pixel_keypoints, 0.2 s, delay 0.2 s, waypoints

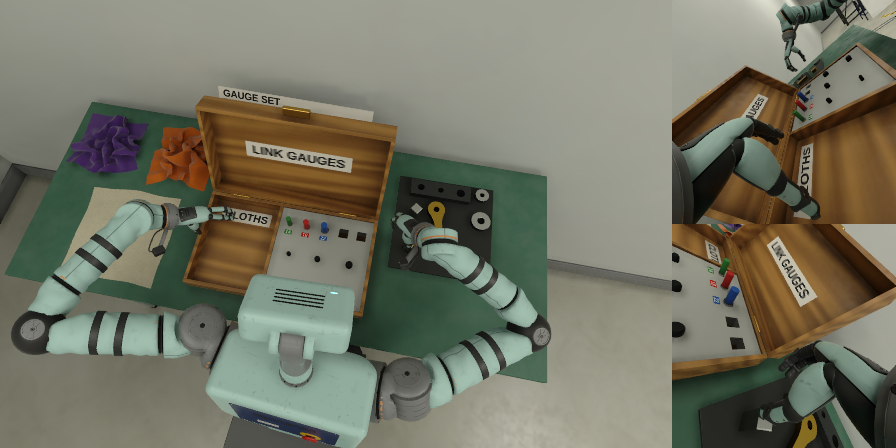R 173 30 1043, 0 36 93, -40 -86 33, 48, tips 13 9 105, 18 69 105, 3 70 105. L -325 1 1050, 24 26 93, -90 43 11, 81, tips 13 10 103, 18 -89 104, 3 -90 105. Base. Camera 1107, 0 -36 -93

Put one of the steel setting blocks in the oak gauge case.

R585494518583536515567502516i500500500m500501499 L352479500363511500395487500i500500500 B500499500
